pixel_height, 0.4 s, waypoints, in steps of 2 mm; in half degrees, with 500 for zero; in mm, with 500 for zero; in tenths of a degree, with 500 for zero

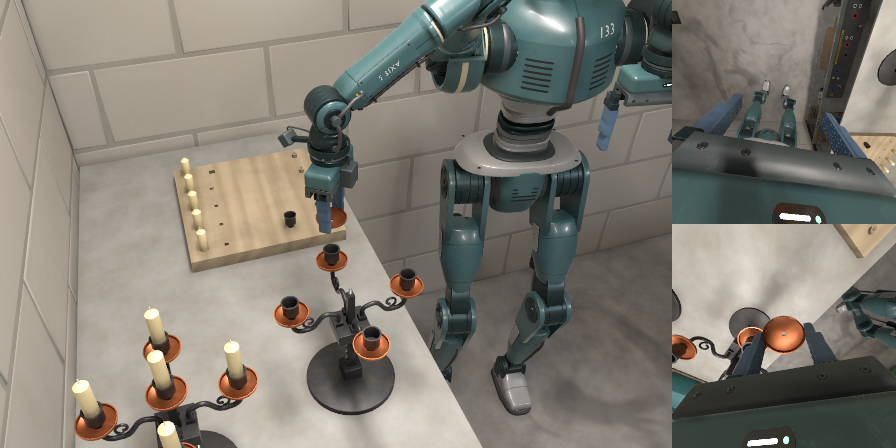R -19 670 850, 1 100 0, 34 -1 94, 54. L 477 523 849, 0 100 0, -99 0 -10, 110. Base. Camera 1780, -1 63 78, 100 2 0

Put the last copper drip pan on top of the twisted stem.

R333229576499427499490 L638138629 B500500500
